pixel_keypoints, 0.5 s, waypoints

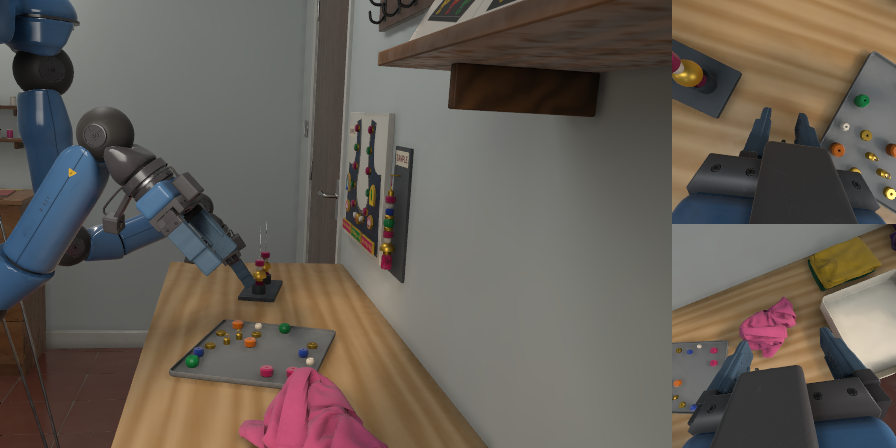R -166 43 908, 67 74 10, -3 16 -99, 94. L -226 142 1657, 51 81 28, 24 18 -95, 35. Camera 515, 5 -99 -16

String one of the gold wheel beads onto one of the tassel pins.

R322449500 L389569391420637391418626394
